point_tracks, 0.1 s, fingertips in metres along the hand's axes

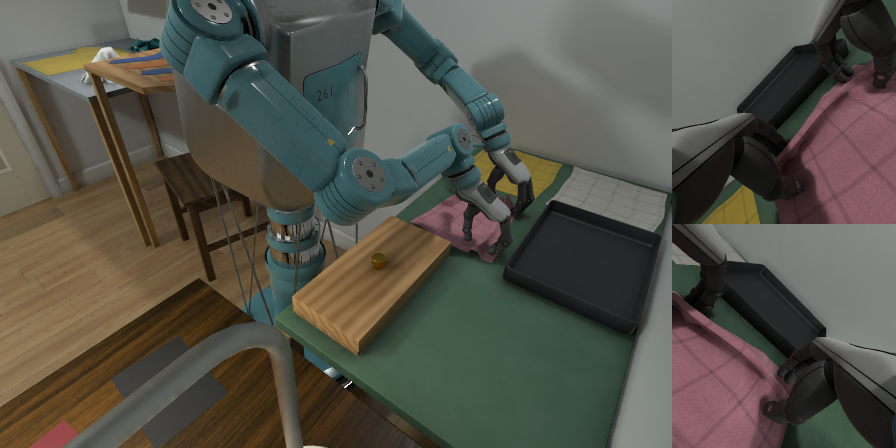R 309 36 838, 0 80 60, 77 38 -51, 40, tips 15 19 125, 21 74 126, 4 74 126. L 402 -47 949, 0 80 60, -71 -42 56, 40, tips 15 -20 124, 21 -74 125, 4 -74 125. Base. Camera 552, -1 -80 -60
0: (494.3, 192.0, 0.766)
1: (467.4, 234.1, 0.854)
2: (494.5, 245.6, 0.823)
3 thumb: (0.015, 0.019, 0.125)
4 index: (0.021, 0.074, 0.126)
5 middle: (0.004, 0.074, 0.126)
10: (515.8, 158.6, 0.877)
11: (490.7, 198.6, 0.966)
12: (514.2, 208.4, 0.932)
13 thumb: (0.015, -0.020, 0.124)
14 index: (0.021, -0.074, 0.125)
15 middle: (0.004, -0.074, 0.125)
base: (0.000, 0.000, 0.000)

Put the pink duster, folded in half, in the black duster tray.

0: (493.7, 193.7, 0.768)
1: (466.9, 235.5, 0.856)
2: (494.2, 247.1, 0.825)
4 index: (0.021, 0.075, 0.126)
10: (515.4, 160.2, 0.879)
11: (490.3, 200.0, 0.968)
12: (513.7, 209.8, 0.935)
14 index: (0.021, -0.075, 0.126)
15 middle: (0.004, -0.075, 0.126)
